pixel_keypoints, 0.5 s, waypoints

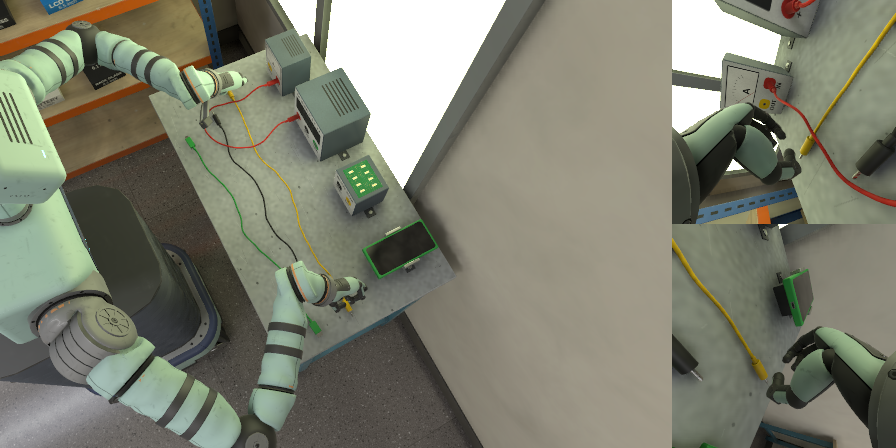R 32 177 1148, 17 65 74, 87 -45 20, 9, tips 14 24 90, 14 55 91, 5 36 62. L -267 -340 1290, -27 -11 96, -88 44 -19, 9, tips 14 -24 90, 15 -55 92, 6 -37 62. Base. Camera 1971, 9 -32 -94

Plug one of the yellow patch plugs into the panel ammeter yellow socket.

R505570500507623500521611501t500499500i500500500m500500500 L397283501t500500500i500500500m500500500 B500500500
